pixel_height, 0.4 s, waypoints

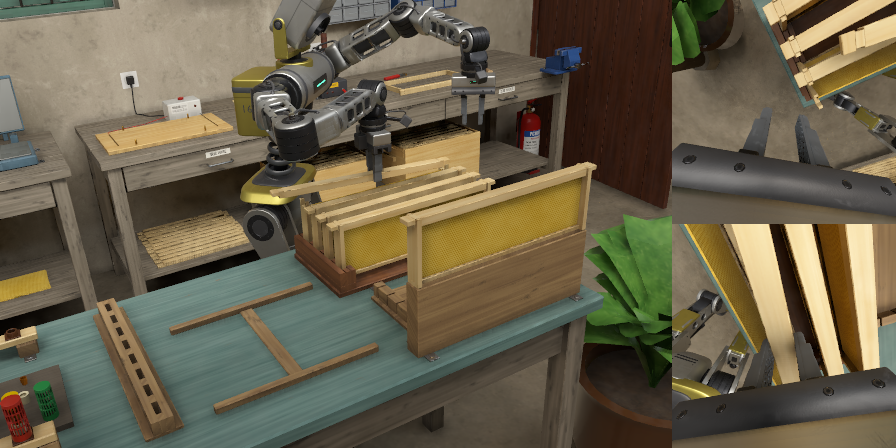R 62 581 1532, 0 100 0, 36 0 -93, 25. L 335 499 1688, 0 100 1, -98 0 20, 30. Base. Camera 801, -3 42 91, 100 6 0

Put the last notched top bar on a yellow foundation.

R385167205500485499475 L471119302500500500500 B500500500
